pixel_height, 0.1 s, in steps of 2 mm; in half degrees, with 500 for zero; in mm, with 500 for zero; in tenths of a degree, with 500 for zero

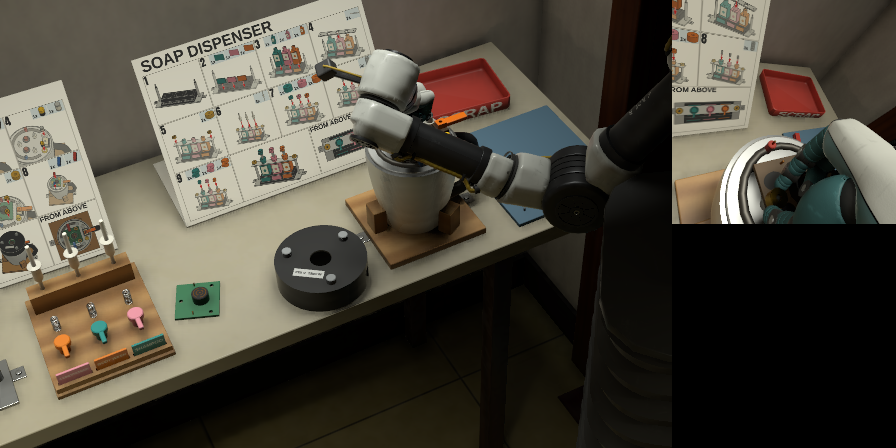R 4 1147 1367, -10 99 3, 33 1 94, 5, tips 15 33 124, 15 62 126, 6 43 74, -10 40 66, -21 39 59. Base. Camera 2150, -5 70 71, 100 7 0

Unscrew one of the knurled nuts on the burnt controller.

R392134501500482500495t502510496i502489495m500500497r500500497l501500497 B500500500
